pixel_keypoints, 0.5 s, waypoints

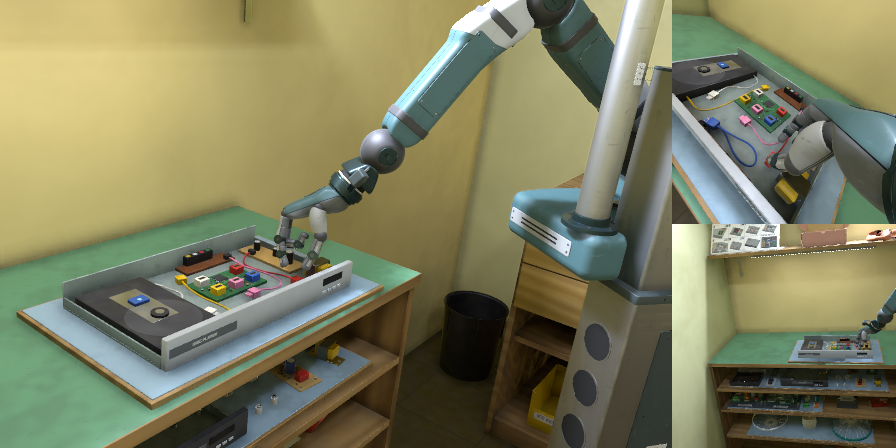R -68 63 1104, -17 98 -7, -94 -14 31, 13, tips 15 27 124, 16 66 126, 6 44 74. Base. Camera 490, 10 -94 -33

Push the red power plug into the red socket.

R476471515469573503453568507t500500500i500500500m500500500 B500500500
